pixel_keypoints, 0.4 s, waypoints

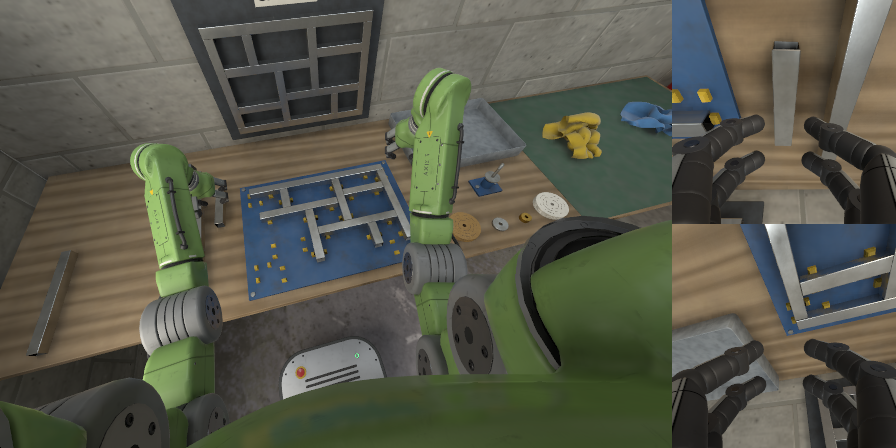R 187 -207 683, 1 6 100, -100 -2 1, 35, tips 18 -25 146, 18 26 146, -18 25 146, -18 -25 146. L -372 -83 738, -9 14 99, -98 17 -11, 34, tips 18 25 146, 18 -25 147, -18 -25 146, -18 25 147. Base. Camera 663, 1 -51 -86

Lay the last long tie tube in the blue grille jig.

R579360500574388500558388500t500500500i500499500m500500500r500500500 L367457569376473559390470557t500499500i500502500m500501500r500498500 B500500500
